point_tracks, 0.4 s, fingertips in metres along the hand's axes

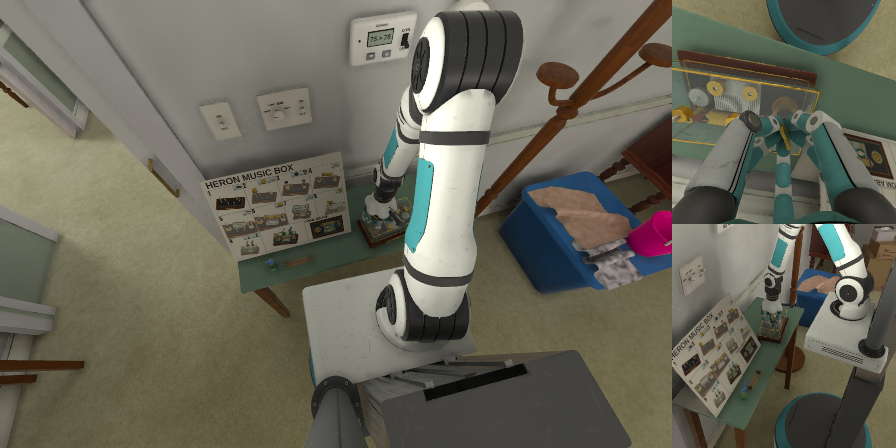R 146 -17 932, 0 47 88, -93 -33 18, 13, tips 0 -14 146, 14 -5 146, 9 10 145, -10 12 146, -11 -3 145. Camera 915, 0 -47 -88
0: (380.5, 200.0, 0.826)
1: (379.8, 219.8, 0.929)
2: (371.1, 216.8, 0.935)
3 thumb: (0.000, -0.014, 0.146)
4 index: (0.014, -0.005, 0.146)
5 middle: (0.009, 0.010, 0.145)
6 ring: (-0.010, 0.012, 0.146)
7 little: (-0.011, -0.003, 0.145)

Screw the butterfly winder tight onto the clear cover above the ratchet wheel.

0: (380.5, 200.5, 0.825)
1: (377.9, 220.0, 0.929)
2: (373.0, 217.4, 0.934)
3 thumb: (0.000, -0.012, 0.145)
4 index: (0.010, -0.003, 0.144)
5 middle: (0.006, 0.008, 0.144)
6 ring: (-0.006, 0.009, 0.143)
7 little: (-0.008, -0.002, 0.144)
